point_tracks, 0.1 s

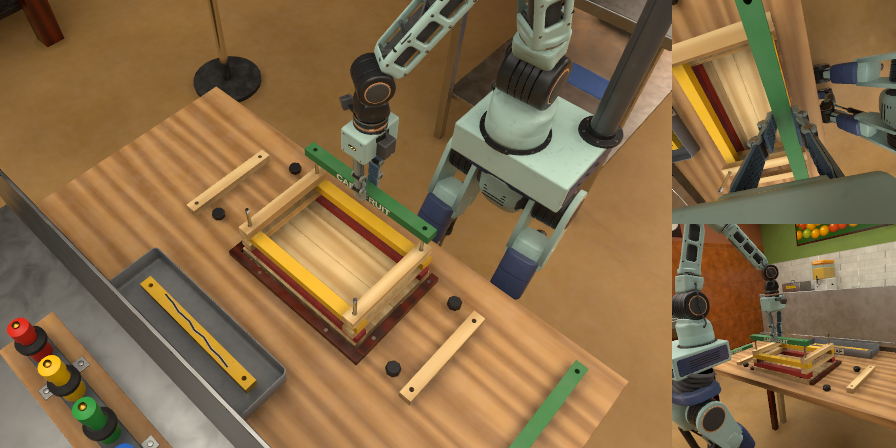R 63 -78 1241, 1 58 81, 69 -59 41, 27. Base. Camera 1154, -1 -58 -81
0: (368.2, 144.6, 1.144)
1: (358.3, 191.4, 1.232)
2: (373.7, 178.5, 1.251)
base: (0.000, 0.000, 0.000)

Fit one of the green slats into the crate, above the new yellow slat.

0: (368.2, 146.8, 1.148)
1: (362.7, 189.5, 1.242)
2: (369.3, 184.0, 1.250)
